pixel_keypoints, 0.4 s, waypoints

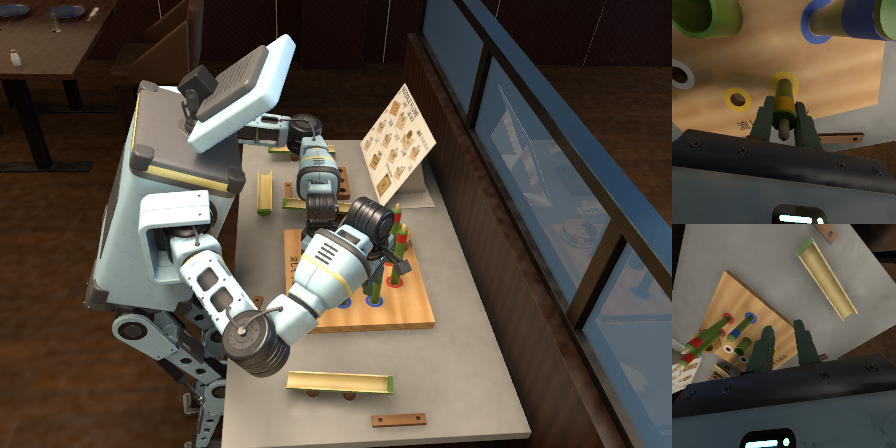R 78 131 1211, 7 67 74, -53 65 -54, 26. L -53 113 1554, -7 76 65, -42 57 -71, 25. Base. Camera 1193, 5 -77 -64

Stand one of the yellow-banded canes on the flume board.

R534536500 L482515504478567509481559498 B500500500
